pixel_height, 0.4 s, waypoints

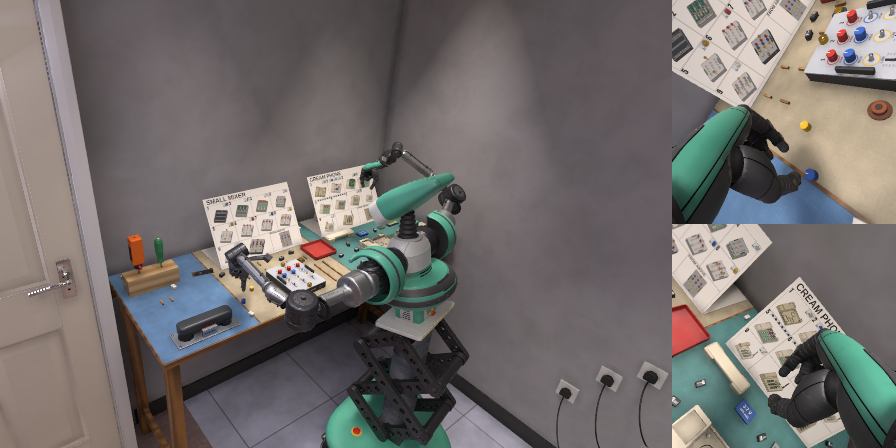R 211 773 1934, -3 100 0, -88 -2 47, 13, tips 15 28 124, 15 67 126, 7 44 74, -10 40 66, -21 39 59. L -260 986 1391, 0 100 0, 12 0 -99, 15, tips 15 -26 125, 15 -68 125, 7 -44 74, -10 -40 66, -21 -39 59. Base. Camera 1065, 4 45 89, 100 -8 0

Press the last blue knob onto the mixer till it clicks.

R367185291500500500499t500501500i500500500m500499500r500500500l500500500 L241290054500495501501t500500500i500500500m499500499r500500499l500500500 B500500500
